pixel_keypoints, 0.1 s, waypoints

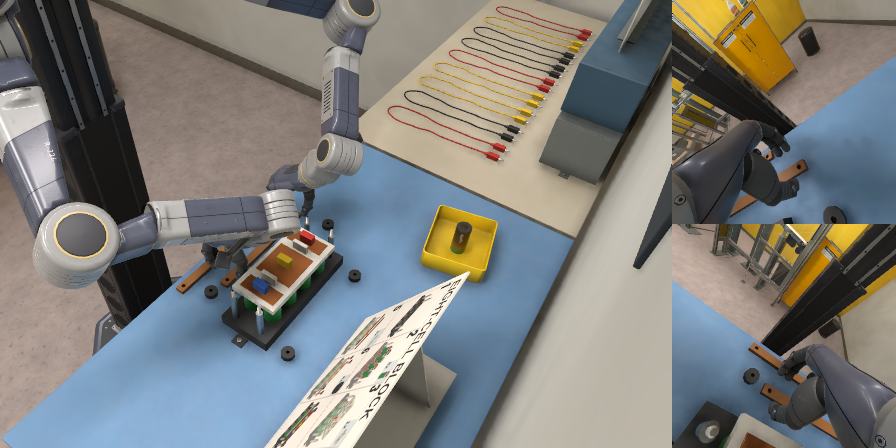R -208 84 1063, -6 68 73, -82 -45 35, 40, tips 15 19 124, 23 75 126, 6 75 125, -10 40 66, -21 39 59. L -91 -41 1186, -5 68 73, 83 44 -34, 41, tips 15 -19 124, 23 -74 125, 6 -75 125, -10 -40 66, -21 -39 60. Base. Camera 889, 5 -68 -73

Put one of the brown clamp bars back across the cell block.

R386504506403576506381556504t500500500i500500500m500501500r500500500l500500500 L457412506469484505445466507t500500500i500500500m500500500r500500500l500500500 B500499500
